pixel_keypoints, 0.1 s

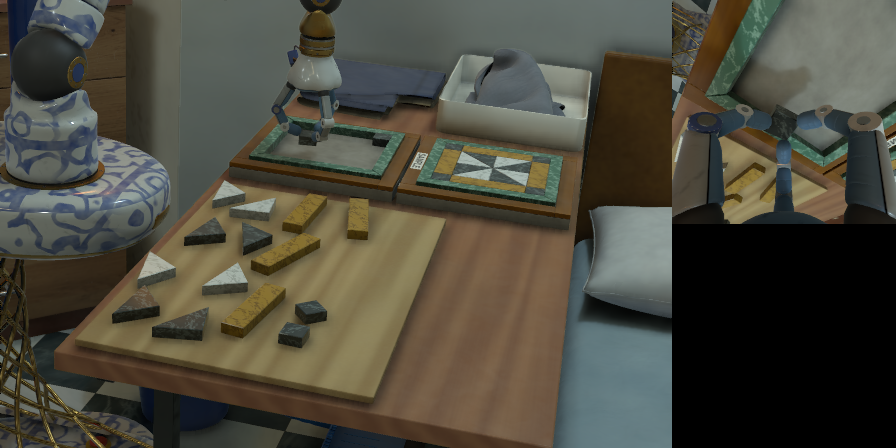R -45 -153 1949, -8 91 40, 99 10 -3, 33, tips 0 -24 132, 21 12 133, -21 12 132. Base. Camera 723, 7 -91 -40

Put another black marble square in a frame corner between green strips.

R475253529461349529480352528t500503498i494497497m505498497 B500500500
